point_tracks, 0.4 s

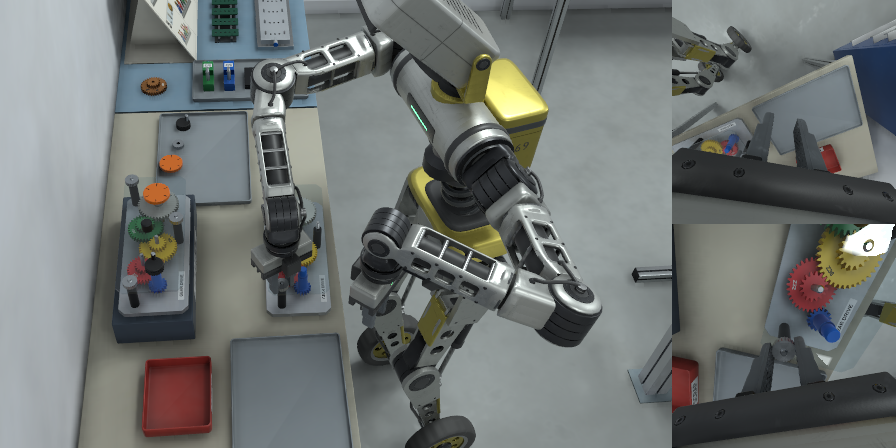R -108 118 1634, -5 65 76, 82 -40 40, 26. L 65 150 1380, -5 65 75, -54 62 -57, 26. Base. Camera 2261, 5 -65 -76
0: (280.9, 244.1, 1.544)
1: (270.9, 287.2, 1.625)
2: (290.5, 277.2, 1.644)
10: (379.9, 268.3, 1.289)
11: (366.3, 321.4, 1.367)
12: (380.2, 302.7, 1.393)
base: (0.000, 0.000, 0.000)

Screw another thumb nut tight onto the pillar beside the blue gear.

0: (281.0, 244.2, 1.544)
1: (267.5, 288.8, 1.622)
2: (294.1, 275.7, 1.647)
10: (379.9, 268.6, 1.289)
11: (366.2, 321.6, 1.367)
12: (380.2, 302.9, 1.393)
